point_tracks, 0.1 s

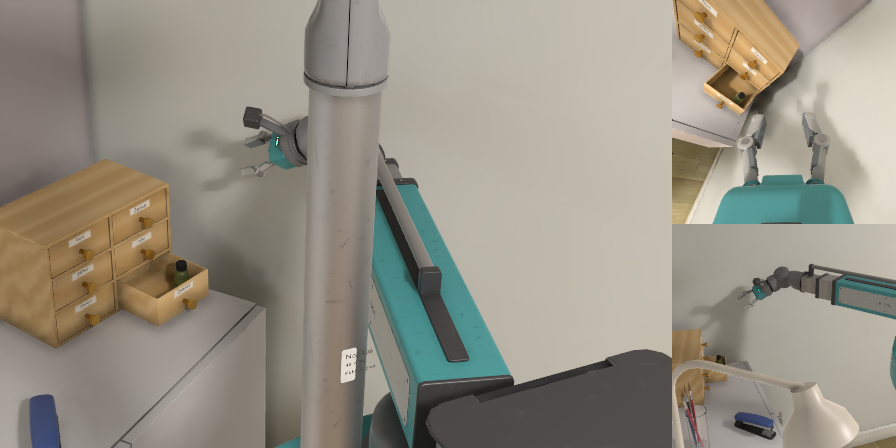R -135 -104 1748, -74 16 66, 12 -93 36, 40. Camera 1864, 3 -87 -49
0: (303.8, 140.7, 1.669)
1: (245.7, 174.0, 1.737)
2: (251.3, 139.3, 1.758)

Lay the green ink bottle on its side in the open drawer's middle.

0: (284.7, 135.0, 1.665)
1: (219.2, 156.6, 1.726)
2: (234.8, 127.3, 1.756)
